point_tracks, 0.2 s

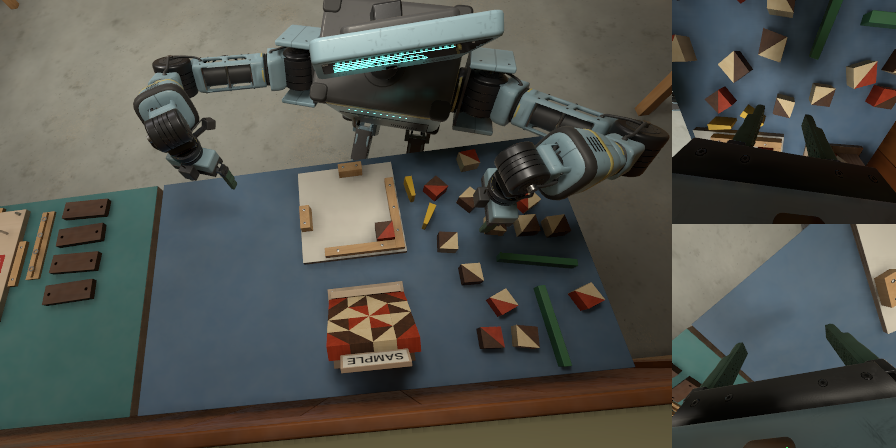R -324 -116 914, 9 37 92, 96 21 -18, 110. L 339 -18 803, 7 38 92, -5 93 -37, 53. Base. Camera 937, -9 -38 -92
0: (188.9, 153.2, 0.803)
1: (188.9, 174.1, 0.926)
2: (233.5, 183.5, 0.902)
10: (501.9, 191.1, 0.692)
11: (484.5, 230.0, 0.789)
12: (481.0, 200.8, 0.816)
base: (0.000, 0.000, 0.000)

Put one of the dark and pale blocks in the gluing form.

0: (188.9, 153.3, 0.803)
1: (189.0, 174.2, 0.926)
2: (233.5, 183.6, 0.902)
10: (495.9, 194.6, 0.704)
11: (480.2, 234.2, 0.800)
12: (476.5, 202.1, 0.830)
